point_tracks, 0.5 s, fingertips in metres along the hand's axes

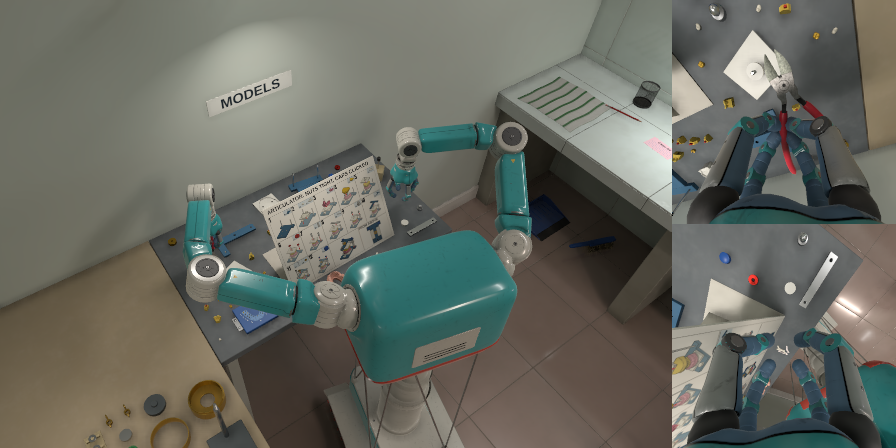R 212 -101 1755, -1 65 76, 31 73 -61, 32, tips 0 -23 123, 24 0 123, 0 23 123, -23 0 123. L -389 61 1704, -1 66 75, -55 62 -56, 7, tips 0 10 122, 11 0 122, 0 -10 122, -10 0 122. Base. Camera 1474, 2 -64 -77
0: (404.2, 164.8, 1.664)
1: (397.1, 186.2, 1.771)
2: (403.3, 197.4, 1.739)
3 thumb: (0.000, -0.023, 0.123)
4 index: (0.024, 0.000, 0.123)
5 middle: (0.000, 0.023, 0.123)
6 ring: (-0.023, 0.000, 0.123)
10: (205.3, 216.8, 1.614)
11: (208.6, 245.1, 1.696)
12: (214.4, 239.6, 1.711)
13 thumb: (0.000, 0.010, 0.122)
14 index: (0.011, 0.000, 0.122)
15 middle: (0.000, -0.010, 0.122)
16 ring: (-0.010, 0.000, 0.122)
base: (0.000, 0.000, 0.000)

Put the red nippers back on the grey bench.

0: (404.2, 164.8, 1.663)
1: (397.1, 186.2, 1.771)
2: (403.4, 197.4, 1.739)
10: (184.8, 225.3, 1.633)
11: (190.2, 253.1, 1.715)
12: (192.6, 248.4, 1.728)
13 thumb: (0.000, -0.010, 0.109)
14 index: (-0.015, 0.002, 0.103)
15 middle: (0.000, 0.017, 0.100)
16 ring: (0.018, 0.002, 0.100)
